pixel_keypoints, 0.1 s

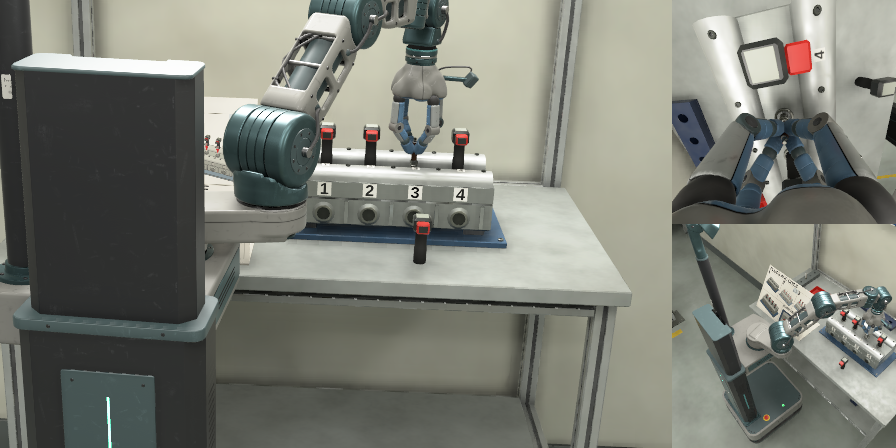R 152 -153 1927, -4 94 33, -84 15 -53, 3, tips 0 -10 156, 11 0 156, 0 11 157, -11 0 156. Base. Camera 660, 4 -94 -33

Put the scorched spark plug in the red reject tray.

R582288500581379499574380500t500523484i465500473m500463469r534500473 B500500500
